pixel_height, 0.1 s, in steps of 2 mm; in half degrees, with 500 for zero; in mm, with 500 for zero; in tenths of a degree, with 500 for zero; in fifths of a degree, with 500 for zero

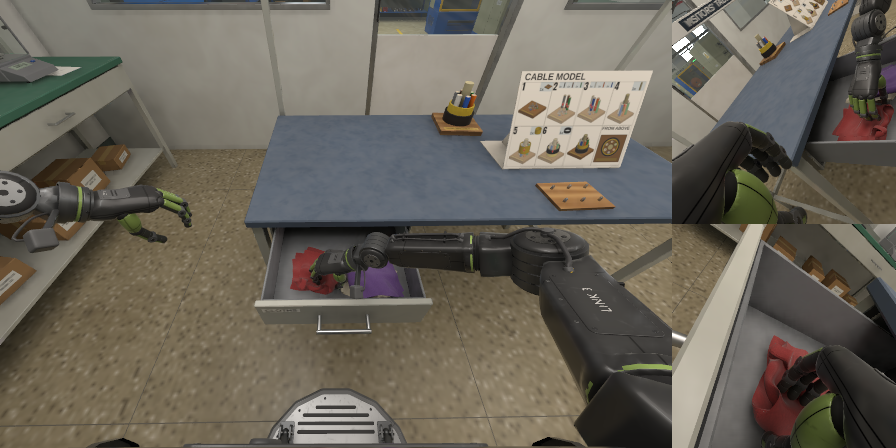R -22 643 348, -5 100 2, -96 -6 29, 42, tips 15 19 124, 21 75 125, 4 75 125, -13 76 122, -27 78 109. L -347 399 342, 18 97 15, -74 23 -64, 41, tips 15 -19 124, 21 -75 125, 4 -75 125, -13 -75 122, -28 -78 110. Base. Head 0 48. Camera 1317, 0 74 67, 100 0 0

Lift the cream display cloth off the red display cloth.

R327282336500500500491t501509499i500495499m500498500r500495500l500494500 L172228459500500500501t500500500i500500500m500501500r500500500l500500500 B500500500 E501500
